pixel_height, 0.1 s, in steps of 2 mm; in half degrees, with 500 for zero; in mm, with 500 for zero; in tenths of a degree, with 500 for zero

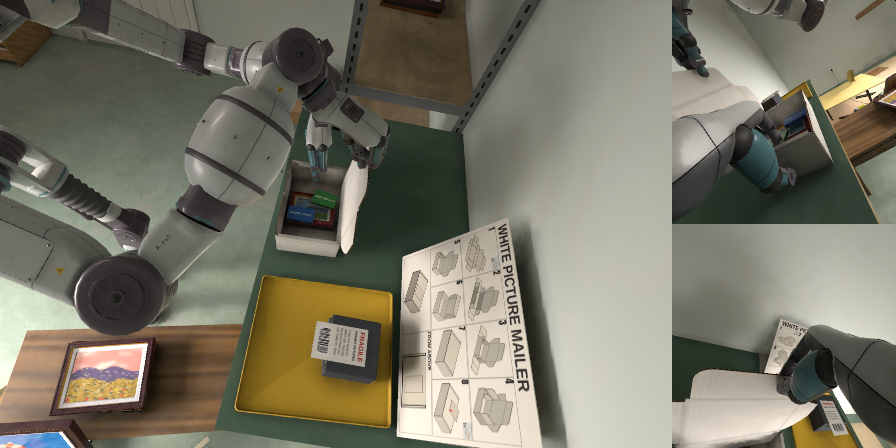R 132 558 477, 24 97 -2, 84 -21 -50, 0, tips 21 51 152, 26 68 154, 9 56 78. L 39 790 631, 6 94 -35, -7 35 93, 20, tips 21 -30 153, 22 -86 154, 8 -54 92. Base. Camera 1692, 11 86 50, 99 -12 0

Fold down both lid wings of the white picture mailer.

R365163566499500481500t504520492i502481492m500500500 L314174441501500503499t500500500i500500500m499500507 B500500500
